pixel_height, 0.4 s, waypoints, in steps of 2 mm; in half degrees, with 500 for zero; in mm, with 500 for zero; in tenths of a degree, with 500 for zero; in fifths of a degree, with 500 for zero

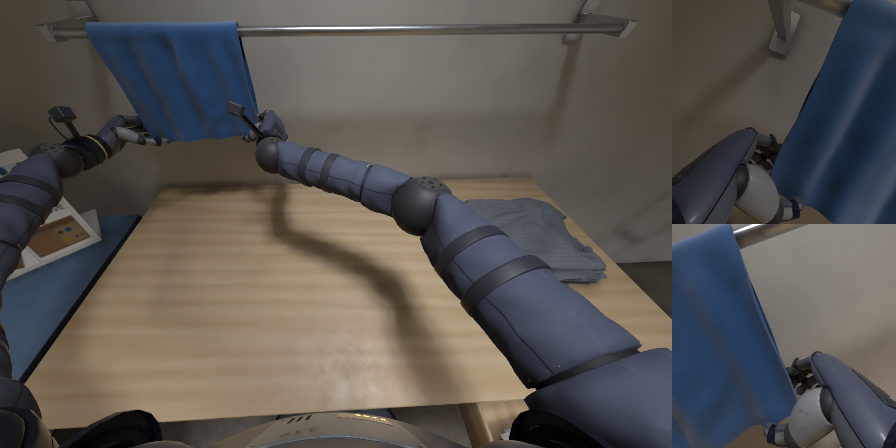R -229 295 610, -72 41 55, 48 -29 83, 51, tips 15 13 124, 21 80 125, 4 80 125, -12 80 122, -27 81 109. L -489 302 603, 70 41 59, 52 28 -81, 49, tips 15 -15 124, 21 -79 126, 4 -80 125, -12 -80 122, -28 -81 109. Base. Head 0 49. Camera 1388, 0 75 66, 100 0 0

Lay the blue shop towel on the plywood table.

R253128546500500500488t500506500i500493500m500492500r500492500l500492500 L160132543500500500488t500495500i500509500m500508500r500508500l500508500 B500500500
